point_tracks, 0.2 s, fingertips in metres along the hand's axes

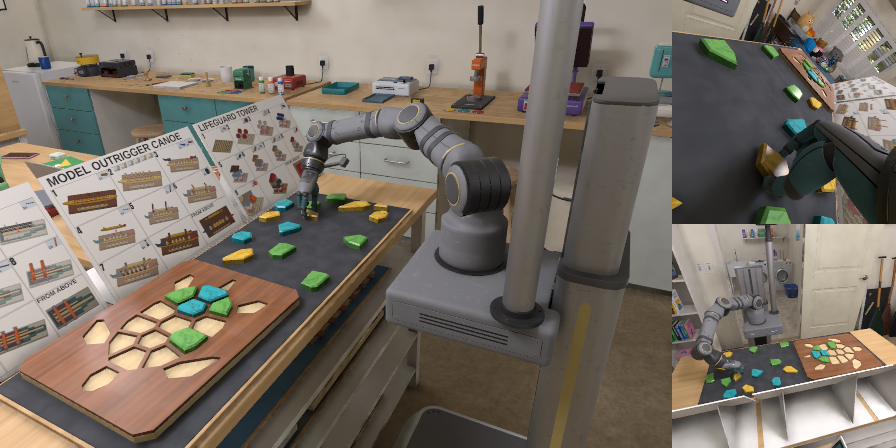R -74 -30 1362, 5 90 43, -49 40 -77, 17, tips 13 19 104, 13 58 105, 5 37 58. Base. Camera 589, -4 -90 -44
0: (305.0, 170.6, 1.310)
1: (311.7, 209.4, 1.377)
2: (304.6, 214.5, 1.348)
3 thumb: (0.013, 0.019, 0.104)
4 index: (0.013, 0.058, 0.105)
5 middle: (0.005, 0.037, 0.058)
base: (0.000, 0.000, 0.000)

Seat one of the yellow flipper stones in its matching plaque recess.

0: (305.0, 170.5, 1.310)
1: (310.3, 210.3, 1.371)
2: (306.1, 213.3, 1.354)
3 thumb: (0.014, 0.033, 0.101)
4 index: (0.014, 0.044, 0.101)
5 middle: (0.005, 0.037, 0.055)
